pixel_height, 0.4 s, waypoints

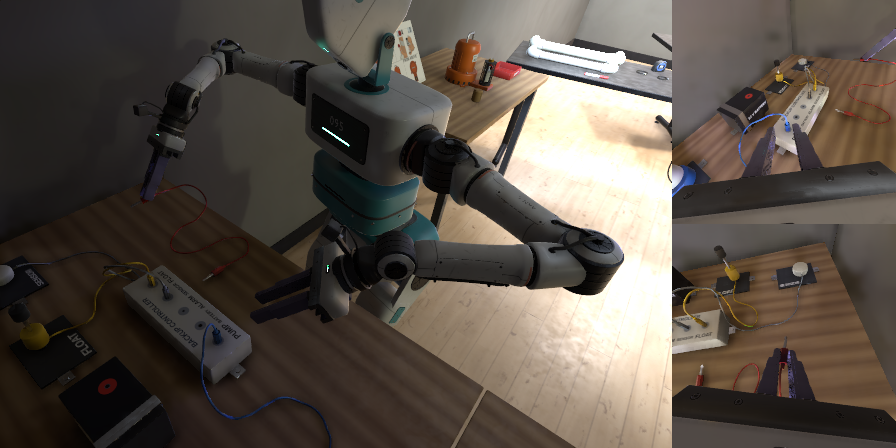R -437 643 868, -34 82 -46, -59 20 78, 14. L -90 584 475, -82 57 3, 4 0 100, 32. Base. Camera 762, 4 63 77, 100 -7 0

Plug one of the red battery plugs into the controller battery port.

R152194179500531460486 L261305178 B500500500
